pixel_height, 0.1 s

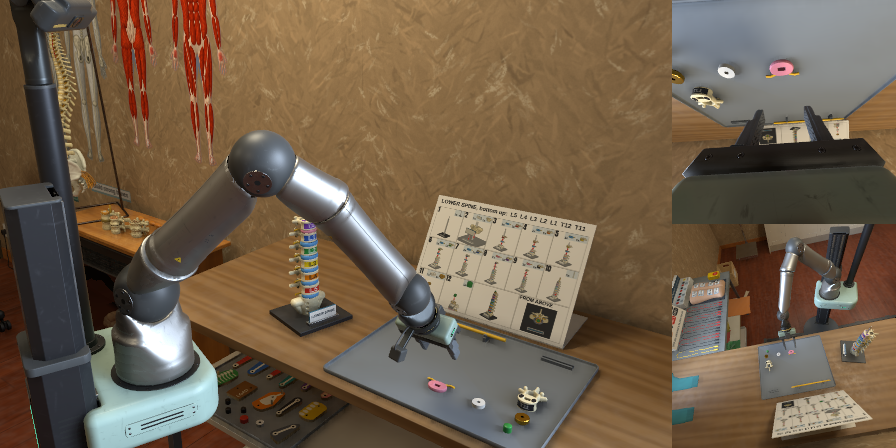R 207 654 1098, 36 79 50, -81 0 59, 56. Base. Camera 754, 0 33 94, 100 1 0

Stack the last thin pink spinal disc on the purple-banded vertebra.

R438348098 B500500500
